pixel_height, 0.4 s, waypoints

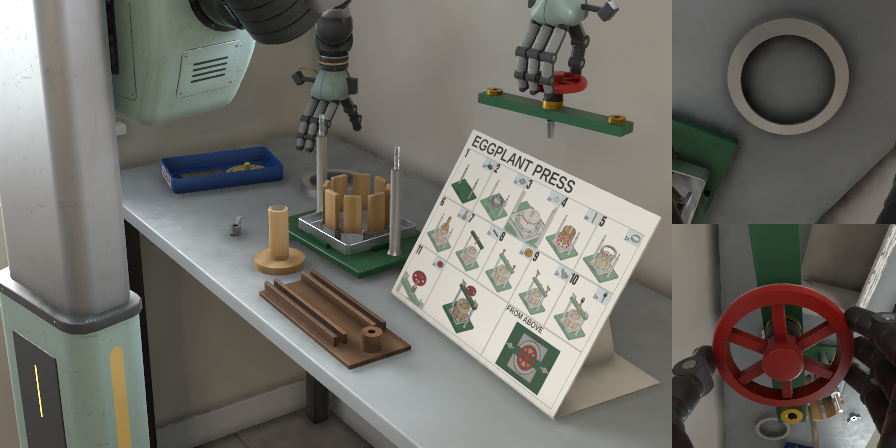R 340 416 1553, 0 100 0, -71 0 -71, 93, tips 0 -57 145, 23 48 146, 0 54 146, -23 50 147. L -5 667 2016, 0 100 -2, 56 2 83, 126, tips 0 89 137, 23 -87 139, 0 -87 139, -23 -87 139. Base. Camera 780, 0 39 92, 100 0 0

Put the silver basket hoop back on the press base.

R555074367500500500485t500539496i500480499m500479499r500480499 L333175027500500500500t500500500i500500500m500499500r500500500 B500500500
